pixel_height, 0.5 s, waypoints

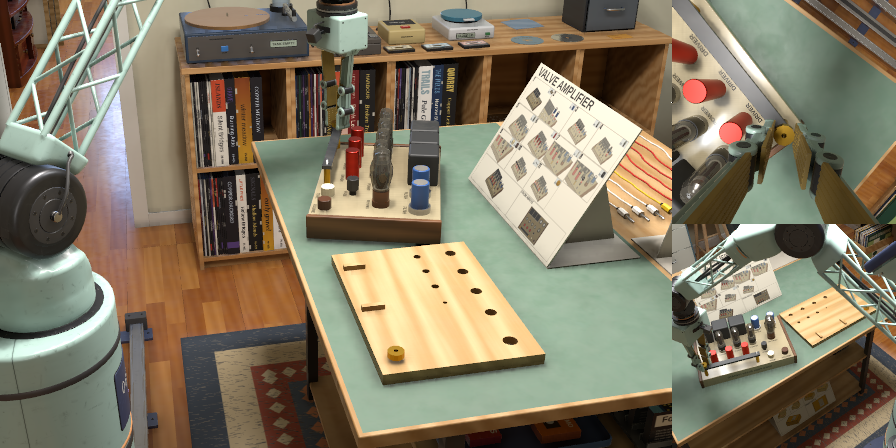R 3 681 1897, 0 100 0, -62 0 78, 26. Camera 809, 0 45 89, 100 0 0

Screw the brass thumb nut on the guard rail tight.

R336116128500514500474
